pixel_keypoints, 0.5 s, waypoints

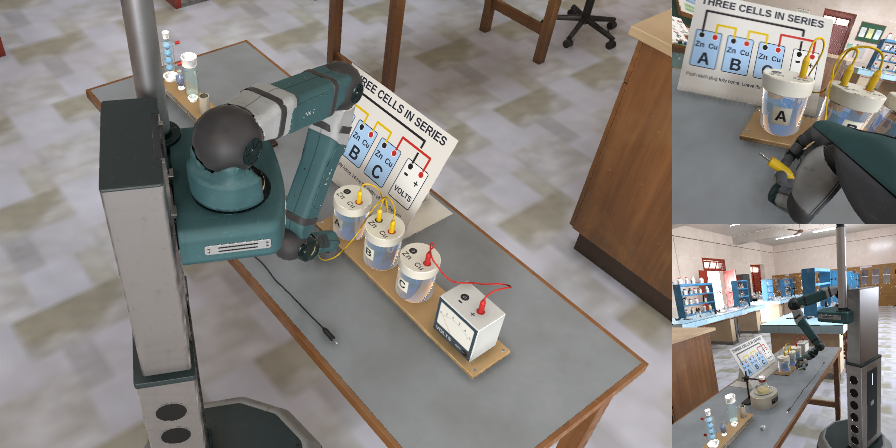R -50 65 1787, -23 31 92, 92 -23 31, 1, tips 18 34 106, 19 55 108, 7 45 62. Base. Camera 1293, 5 -72 -69

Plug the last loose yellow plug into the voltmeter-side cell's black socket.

R489525508473548507484544508t501495500i500503500m500500500
